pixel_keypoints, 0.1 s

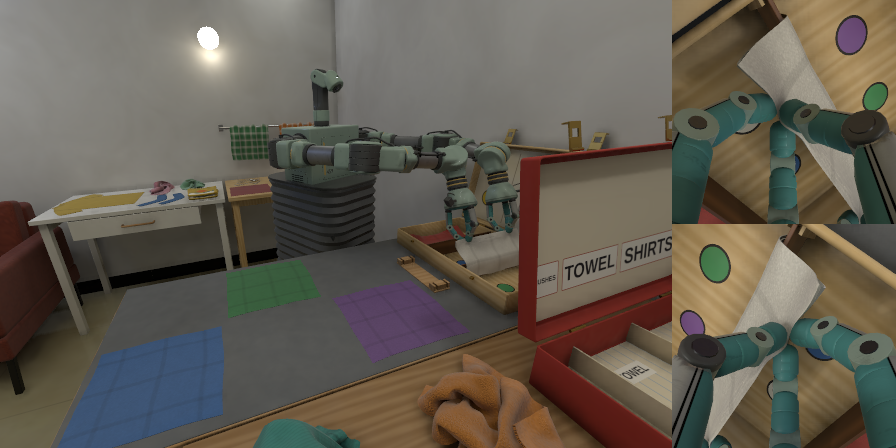R 396 42 931, 17 99 -2, -31 8 95, 5, tips 0 -7 146, 10 7 147, -11 8 147. L 547 17 983, 17 99 -2, 31 -7 -95, 5, tips 0 6 145, 11 -7 147, -11 -7 147. Base. Camera 484, -3 -94 -34

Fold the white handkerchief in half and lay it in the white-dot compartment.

R619465514626523526622522516t500504498i500498500m501498500 L659455514666509525661510515t500497499i499501500m501502499 B500500500
